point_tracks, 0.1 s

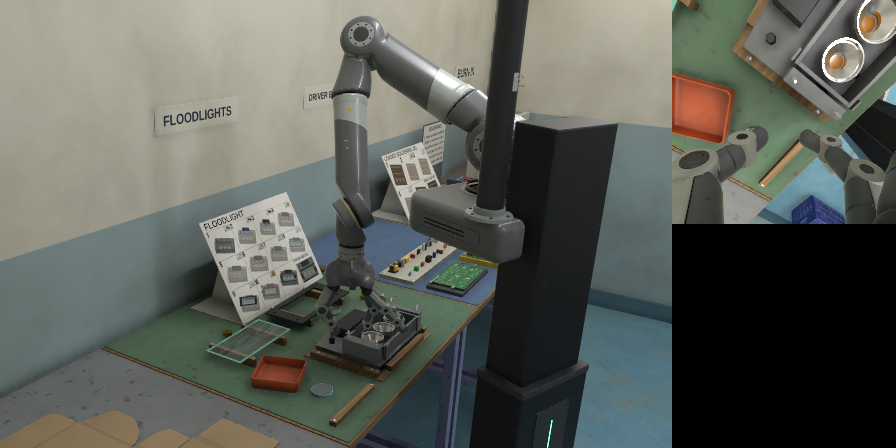R 26 239 1547, -4 95 31, 100 1 9, 34, tips 0 -30 176, 30 124 157, 0 28 178, -30 124 157. Base. Camera 830, 4 -95 -31
0: (348.6, 278.0, 1.510)
1: (334.8, 325.7, 1.544)
2: (357.9, 325.6, 1.549)
3: (0.000, -0.030, 0.176)
4: (0.030, 0.124, 0.157)
5: (0.000, 0.028, 0.178)
6: (-0.030, 0.124, 0.157)
base: (0.000, 0.000, 0.000)

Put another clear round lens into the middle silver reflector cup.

0: (335.4, 289.7, 1.471)
1: (321.6, 339.2, 1.502)
2: (344.9, 337.6, 1.514)
3: (0.000, -0.029, 0.176)
4: (0.030, 0.125, 0.157)
5: (0.000, 0.027, 0.178)
6: (-0.030, 0.125, 0.157)
